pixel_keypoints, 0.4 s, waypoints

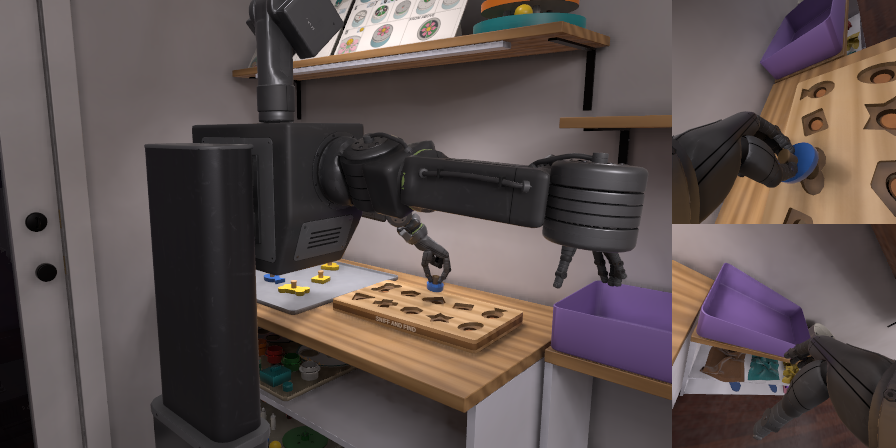R 430 98 914, 1 98 18, 97 -5 23, 81, tips 13 -10 103, 18 89 104, 3 90 105, -11 90 102, -24 88 86. L 261 144 1380, 0 98 18, -100 0 1, 9, tips 12 -28 104, 20 -49 105, 5 -50 105, -9 -35 47, -18 -35 43. Base. Camera 480, -1 -98 -18

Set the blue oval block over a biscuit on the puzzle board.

R750481500 L627530398621602404629605394t501490497i499506498m500504498r501501500l500500500 B499500500
